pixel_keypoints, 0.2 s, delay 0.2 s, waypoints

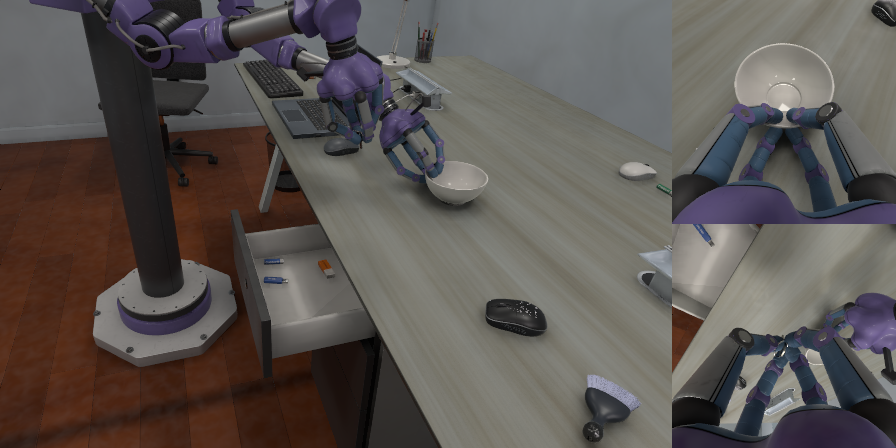R 56 -189 1037, 23 78 58, 93 -35 10, 0, tips 0 -12 174, 16 -2 176, 7 3 174, -6 8 176. L 240 -129 1211, 57 82 -6, -8 -2 -100, 17, tips 0 18 178, 16 1 177, -1 -18 178, -19 -2 178. Camera 756, 5 -83 -55

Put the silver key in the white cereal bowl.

R519297516527376515535372515t500513492i475502484m493479483r524492482 L542357514568414517569415504t500495498i495497498m502510495r511505494
